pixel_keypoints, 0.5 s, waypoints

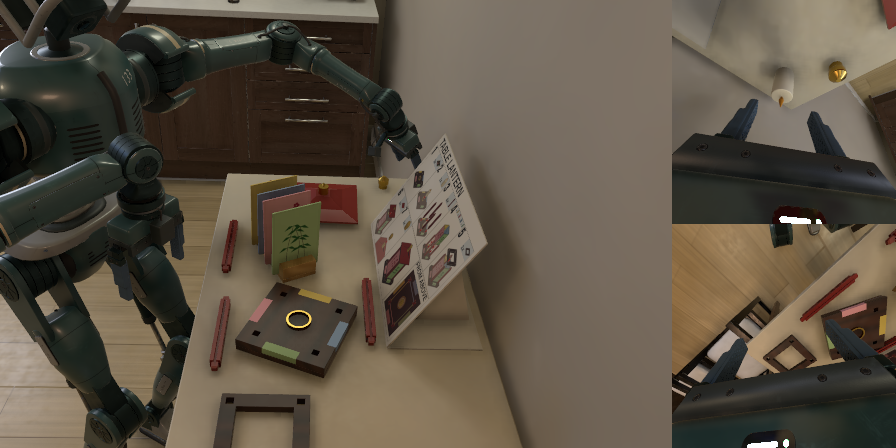R -298 76 1008, -5 82 57, 48 -48 73, 110. L 190 -158 1598, 35 57 74, -54 -52 66, 70. Base. Camera 895, 5 -82 -57

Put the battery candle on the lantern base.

R308477500 L563365511565400511588421511 B500500500
